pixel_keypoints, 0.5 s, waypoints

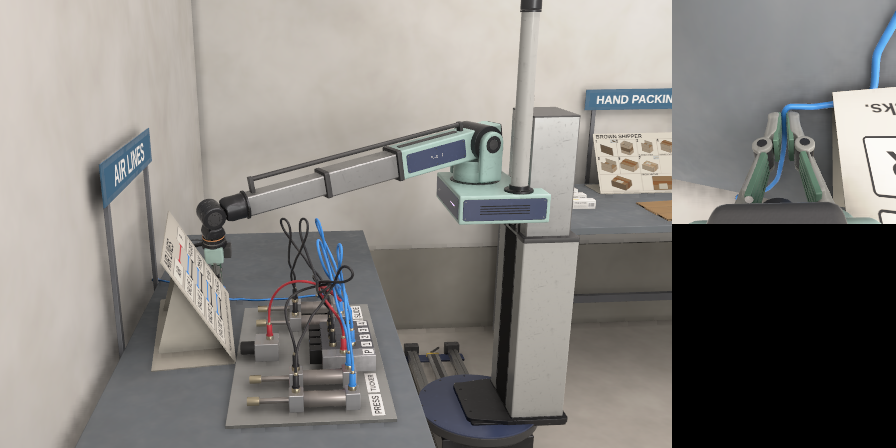R -348 172 2049, 0 88 48, 6 48 -87, 5. Base. Camera 1591, -1 -96 -28

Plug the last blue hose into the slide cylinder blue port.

R380537496382581501382587505 B500500500
